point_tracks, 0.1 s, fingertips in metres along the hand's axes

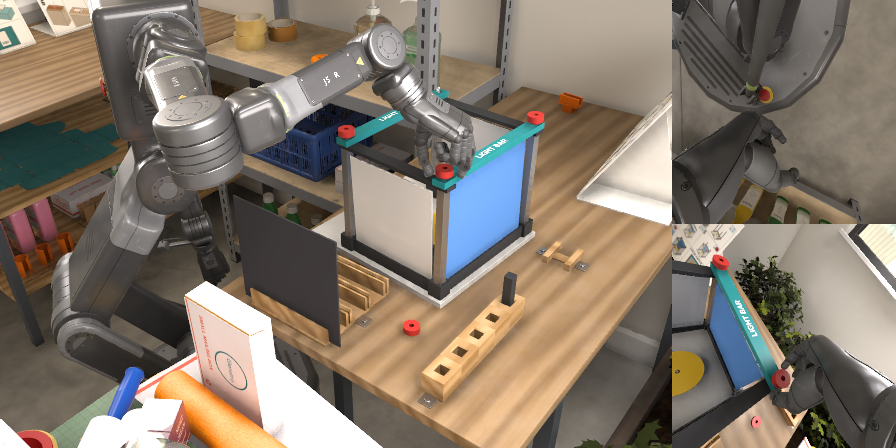R 173 -87 1120, 6 83 55, 98 6 -21, 21, tips 15 21 125, 15 72 126, 6 43 74, -10 40 66, -21 38 59. L -361 139 2050, -7 16 98, -33 -93 13, 27, tips 15 -17 124, 15 -76 126, 7 -44 74, -10 -40 66, -21 -39 59. Base. Camera 1629, -5 -83 -56
0: (446.2, 97.8, 1.054)
1: (431.2, 167.6, 1.124)
2: (457.6, 168.9, 1.116)
3 thumb: (0.015, 0.021, 0.125)
4 index: (0.015, 0.072, 0.126)
5 middle: (0.006, 0.043, 0.074)
6 ring: (-0.010, 0.040, 0.066)
7 little: (-0.021, 0.038, 0.059)
10: (205.9, 266.8, 1.931)
11: (208.1, 263.2, 2.053)
12: (213.1, 278.5, 2.047)
13 thumb: (0.015, -0.017, 0.124)
14 index: (0.015, -0.076, 0.126)
15 middle: (0.007, -0.044, 0.074)
16 ring: (-0.010, -0.040, 0.066)
17 little: (-0.021, -0.039, 0.059)
base: (0.000, 0.000, 0.000)

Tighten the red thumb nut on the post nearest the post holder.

0: (445.9, 98.3, 1.052)
1: (433.4, 169.4, 1.119)
2: (455.7, 166.9, 1.121)
3 thumb: (0.015, 0.026, 0.124)
4 index: (0.016, 0.067, 0.125)
5 middle: (0.006, 0.044, 0.073)
6 ring: (-0.010, 0.040, 0.065)
7 little: (-0.021, 0.039, 0.059)
10: (206.1, 266.8, 1.931)
11: (208.2, 263.2, 2.053)
12: (213.2, 278.5, 2.047)
14 index: (0.015, -0.075, 0.126)
16 ring: (-0.010, -0.040, 0.065)
